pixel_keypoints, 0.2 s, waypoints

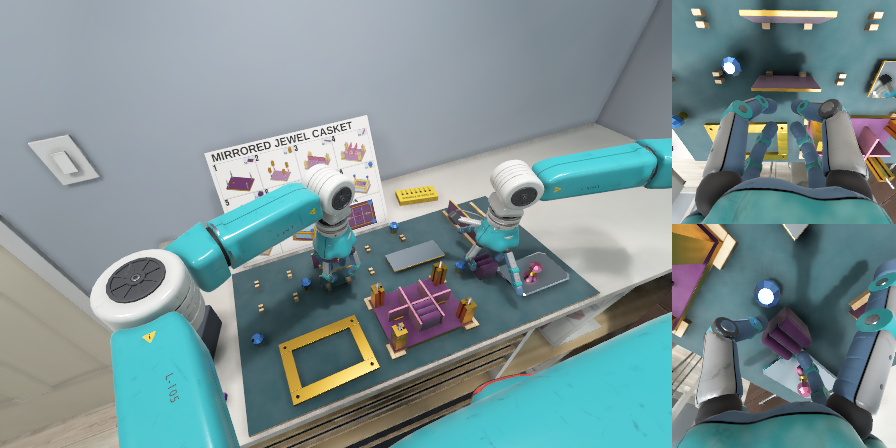R 339 85 689, 9 73 68, 94 -28 18, 50, tips 0 -32 123, 96 0 108, 0 32 123, -96 0 109. L 4 96 652, 8 72 69, 43 -65 63, 26, tips 0 20 123, 19 0 123, 0 -19 123, -19 0 123. Base. Camera 611, -9 -72 -68

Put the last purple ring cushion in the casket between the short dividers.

R661494502632559501662544502t500500500i500500501m500500500r500500500 L496506500506552503495579497t500500500i501500500m500499500r500500500 B500500500
